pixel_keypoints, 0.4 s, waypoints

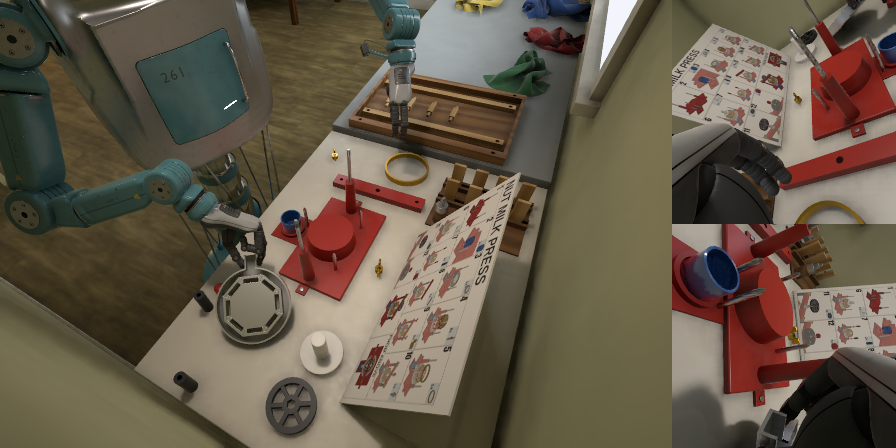R -178 77 739, 13 91 40, 99 -15 4, 10, tips 17 28 124, 16 63 125, 7 45 63. L 152 -257 903, 6 63 78, -4 -78 63, 61, tips 15 -9 125, 21 -84 125, 4 -84 125. Base. Camera 1482, -6 -63 -78

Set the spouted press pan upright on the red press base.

R404482524413558530422556529t500519494i503483494m500500500 L561283500556335503560364497t500500500i500500500m500500500 B500500500
